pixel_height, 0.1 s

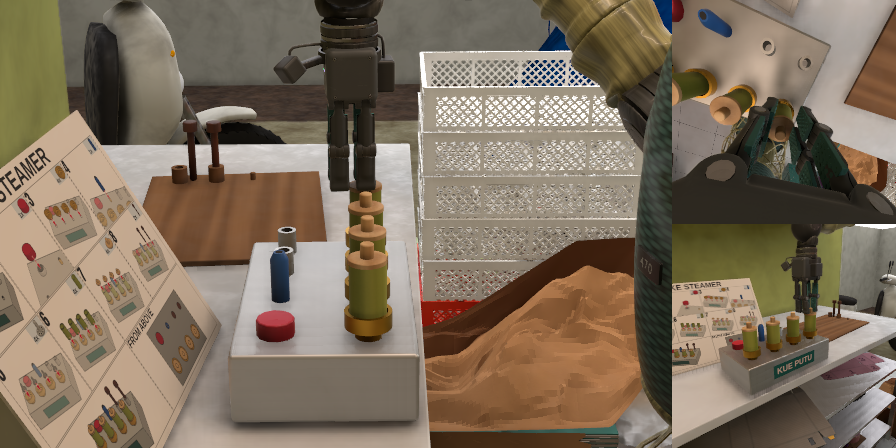R 11 398 1232, 0 100 0, -6 0 100, 28. Camera 581, -1 35 94, 100 2 0

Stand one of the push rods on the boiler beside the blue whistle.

R350165188
